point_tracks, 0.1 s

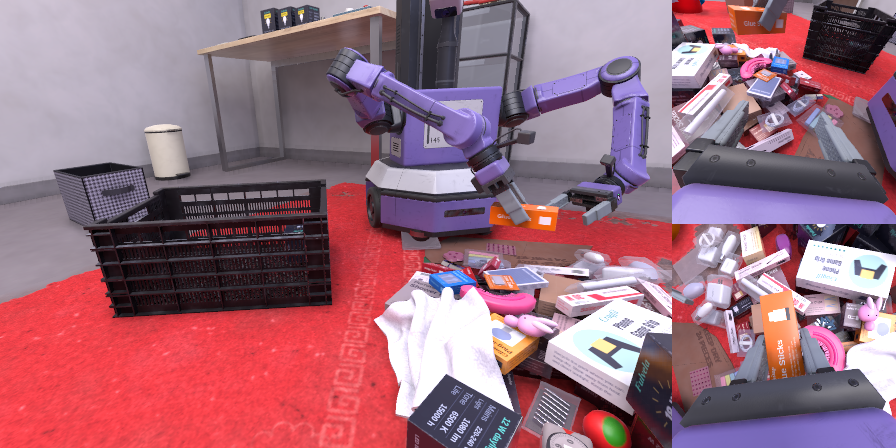R 388 -23 687, 53 85 -4, -55 31 -77, 44. L 592 -27 837, -86 48 -16, -31 -25 92, 94. Camera 461, -4 -94 -34
0: (488.4, 164.3, 0.692)
1: (521.7, 208.0, 0.711)
2: (518.2, 216.7, 0.662)
10: (600.8, 190.7, 0.856)
11: (546.4, 208.1, 0.889)
12: (589.2, 217.7, 0.785)

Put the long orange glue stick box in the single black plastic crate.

0: (467.8, 158.8, 0.686)
1: (502.0, 206.1, 0.686)
2: (493.0, 211.8, 0.655)
